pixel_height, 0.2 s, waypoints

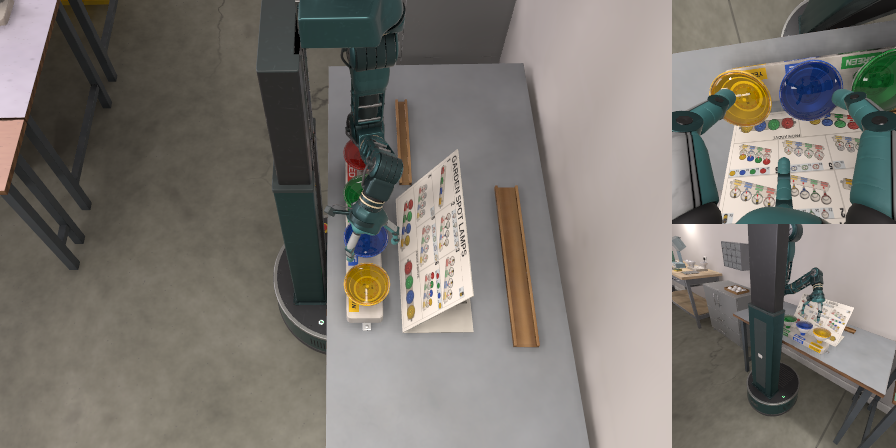R 40 1513 769, 0 100 0, 60 0 80, 123, tips 0 -70 153, 60 35 153, -61 35 153. Base. Camera 1741, -2 88 47, 100 3 0

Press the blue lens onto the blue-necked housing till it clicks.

R366241251500500500501t500499500i500501500m499500500 B500500500
